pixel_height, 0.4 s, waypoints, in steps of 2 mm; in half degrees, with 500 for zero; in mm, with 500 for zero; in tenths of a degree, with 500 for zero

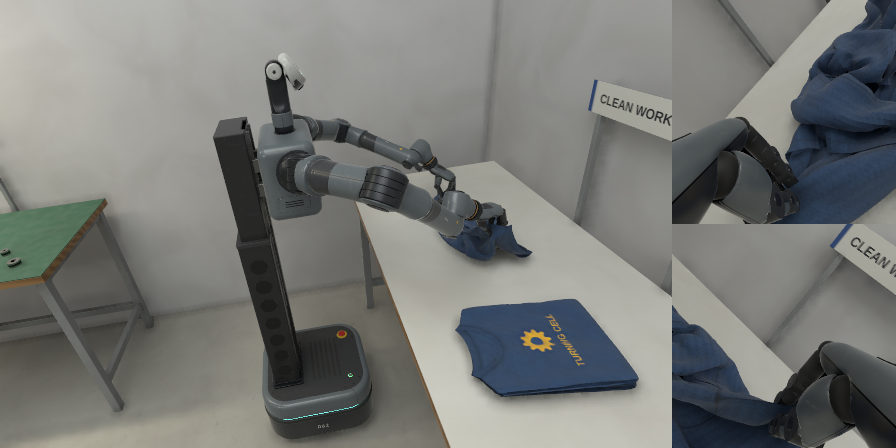R 425 719 1100, 30 94 13, 87 -33 37, 0, tips 15 35 124, 24 49 124, 6 49 125, -13 46 120. L 372 797 1510, 0 100 0, -97 0 26, 1, tips 16 -35 124, 24 -52 125, 6 -53 125, -13 -48 121. Base. Camera 1655, -5 51 86, 99 11 0

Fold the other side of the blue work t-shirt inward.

R491228468500500500500t504522492i499489496m500493496r500500500 L444192433500500500499t502478492i499512495m500507497r499499500 B500500500
